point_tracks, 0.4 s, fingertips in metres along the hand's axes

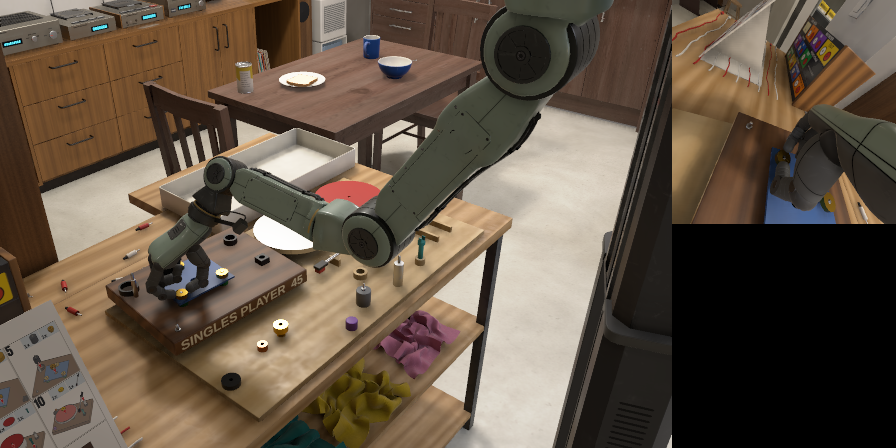R -311 143 1300, 0 86 51, -90 23 -38, 8, tips 22 37 128, 24 75 130, 8 52 85, -14 49 76. Base. Camera 869, 0 -86 -52
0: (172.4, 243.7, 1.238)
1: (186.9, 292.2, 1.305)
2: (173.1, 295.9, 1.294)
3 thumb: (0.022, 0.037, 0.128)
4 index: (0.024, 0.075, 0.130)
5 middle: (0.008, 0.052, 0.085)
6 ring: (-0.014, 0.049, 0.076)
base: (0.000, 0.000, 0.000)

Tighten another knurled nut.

0: (173.0, 244.4, 1.238)
1: (185.8, 293.9, 1.302)
2: (175.6, 294.9, 1.299)
3 thumb: (0.024, 0.052, 0.120)
4 index: (0.027, 0.059, 0.121)
5 middle: (0.008, 0.052, 0.080)
6 ring: (-0.014, 0.050, 0.071)
